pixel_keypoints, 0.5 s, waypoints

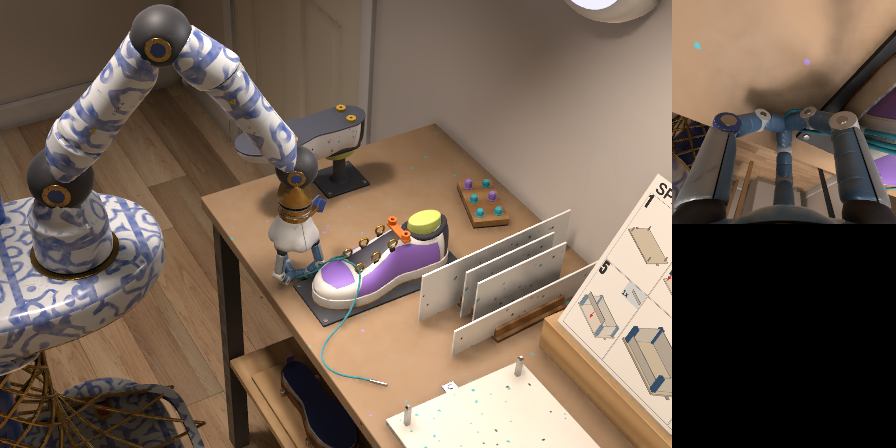R -82 99 1914, -6 78 62, 50 56 -66, 0, tips 0 -6 133, 8 4 133, -5 3 134. Base. Camera 1313, 2 -76 -65

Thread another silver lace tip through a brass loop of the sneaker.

R444506480446574483454582484t500510493i487493490m513492488 B500500500
